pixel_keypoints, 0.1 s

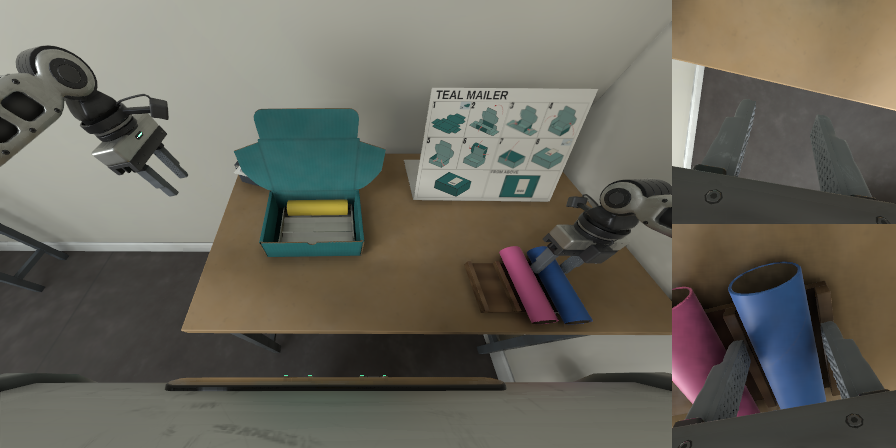R 510 102 530, 0 71 71, 100 1 -1, 56. L -345 -91 480, 21 57 80, 1 81 -58, 44. Base. Head 0 55. Camera 535, 0 -57 -82

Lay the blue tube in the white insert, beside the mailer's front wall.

R752513506696564505728565505 L285361501333451501345420501 B500500500
